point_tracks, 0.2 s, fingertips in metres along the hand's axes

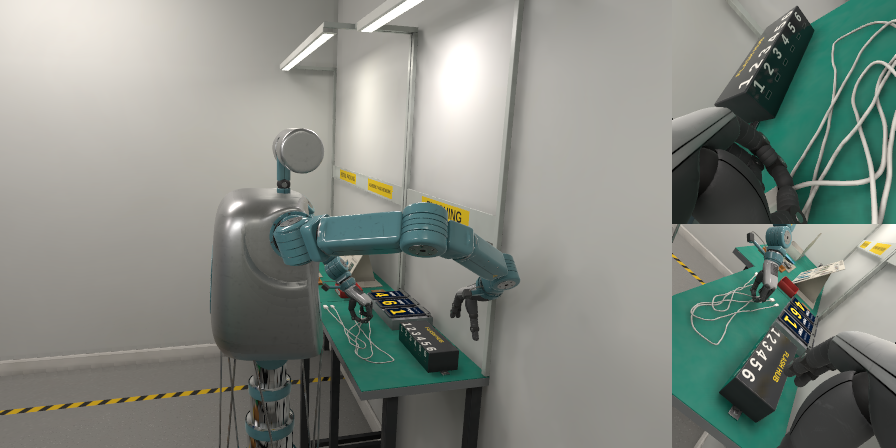R 342 266 1265, -5 95 30, -22 -30 93, 96, tips 15 -12 123, 21 106 124, 4 106 125. L 95 362 1731, 5 99 13, -86 -2 50, 0, tips 18 -38 106, 20 -52 108, 6 -44 64. Base. Camera 706, 2 -98 -19
0: (469.7, 282.0, 1.229)
1: (474.4, 334.8, 1.211)
2: (453.8, 312.9, 1.318)
3 thumb: (0.015, -0.012, 0.123)
4 index: (0.021, 0.106, 0.124)
5 middle: (0.004, 0.106, 0.125)
10: (359.6, 290.5, 1.716)
11: (358.7, 322.2, 1.736)
12: (363.6, 322.9, 1.726)
13 thumb: (0.018, -0.038, 0.106)
14 index: (0.020, -0.052, 0.108)
15 middle: (0.006, -0.044, 0.064)
base: (0.000, 0.000, 0.000)

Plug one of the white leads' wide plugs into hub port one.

0: (469.7, 282.0, 1.228)
1: (474.4, 334.8, 1.211)
2: (453.8, 312.9, 1.318)
10: (364.4, 293.3, 1.687)
11: (363.4, 325.6, 1.707)
12: (367.9, 326.6, 1.694)
13 thumb: (0.018, -0.042, 0.104)
14 index: (0.020, -0.047, 0.105)
15 middle: (0.006, -0.044, 0.063)
